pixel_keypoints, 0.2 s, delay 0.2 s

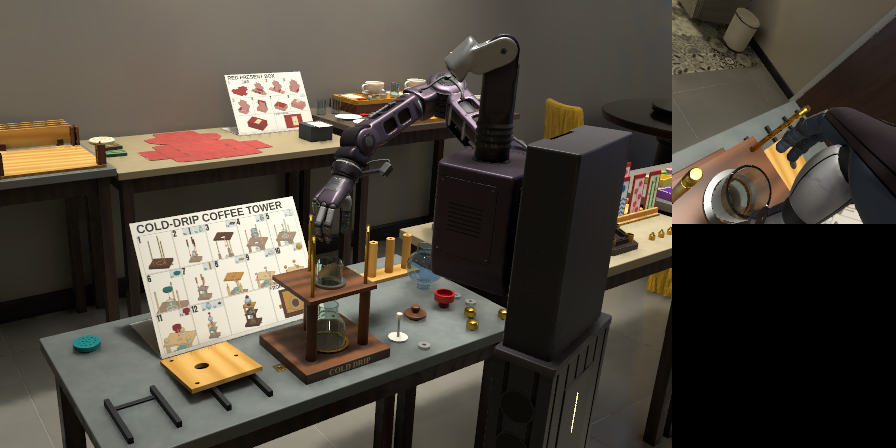R -2 18 1448, -3 94 33, -57 25 -78, 54, tips 13 6 105, 20 72 106, 5 72 105, -8 34 56, -18 33 50. Base. Camera 777, 3 -94 -33

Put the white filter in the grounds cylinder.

R544389522543467516539478518t500507500i500492500m500491500l500500500 B500500500
